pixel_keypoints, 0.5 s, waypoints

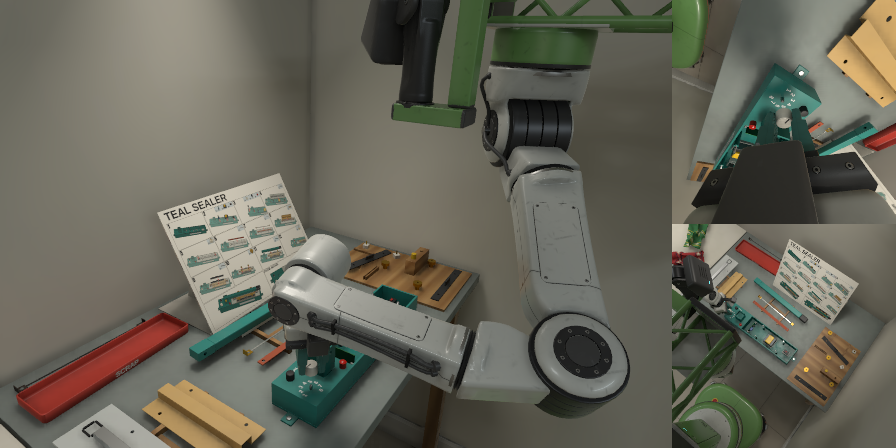R -43 241 763, -8 81 58, -98 5 -21, 23. Base. Camera 617, 3 -93 -37

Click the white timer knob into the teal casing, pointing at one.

R478652511480720507468722513 B500500500
